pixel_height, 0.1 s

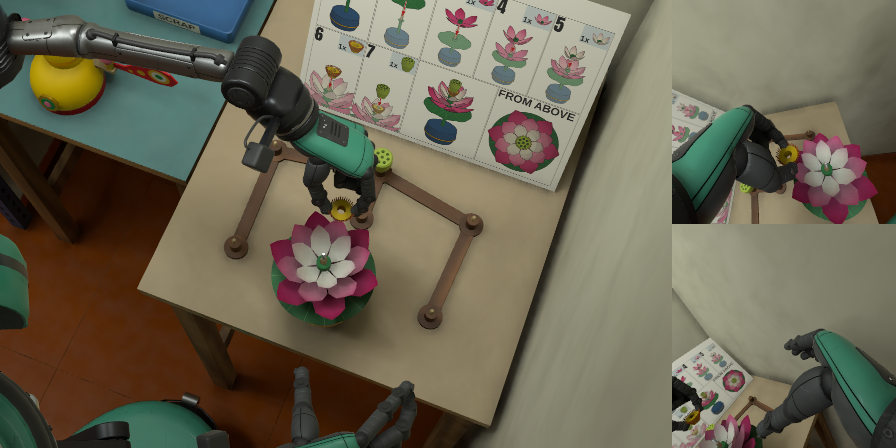R 24 1044 212, 27 45 85, 96 -18 -20, 96, tips 15 -12 123, 21 106 124, 4 106 125, -13 107 122, -28 104 102. L 12 1103 445, -2 95 -32, -100 0 8, 10, tips 15 -30 124, 15 -65 125, 7 -45 63, -10 -43 56, -22 -42 51. Base. Camera 1343, 1 93 36, 100 -1 0

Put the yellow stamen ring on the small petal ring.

R352385298500500500500t500500500i500500500r500500500 L326237231499492500490t501491497i501509498m500500500r500500500l500500500 B500500500
